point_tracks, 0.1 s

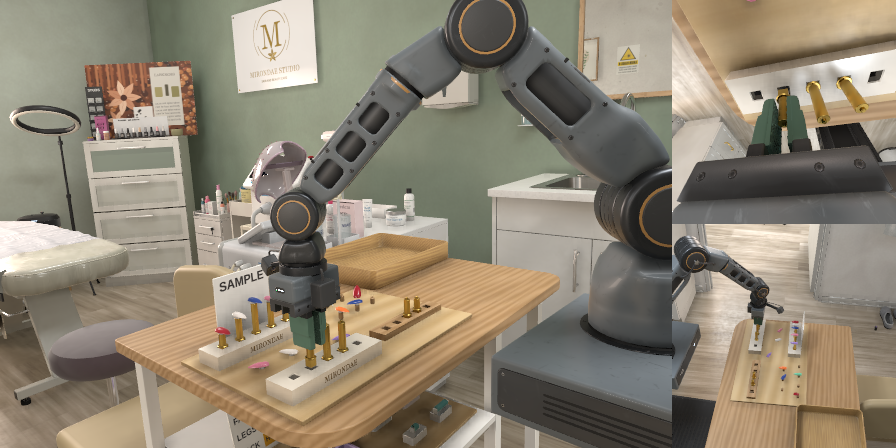R -40 168 767, 6 98 19, 67 -18 72, 11. Base. Camera 391, -5 -98 -19
0: (301.9, 258.0, 0.744)
1: (300.7, 339.2, 0.756)
2: (315.1, 332.2, 0.778)
base: (0.000, 0.000, 0.000)

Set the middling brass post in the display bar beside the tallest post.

0: (302.1, 260.8, 0.745)
1: (303.4, 340.6, 0.760)
2: (312.8, 336.0, 0.775)
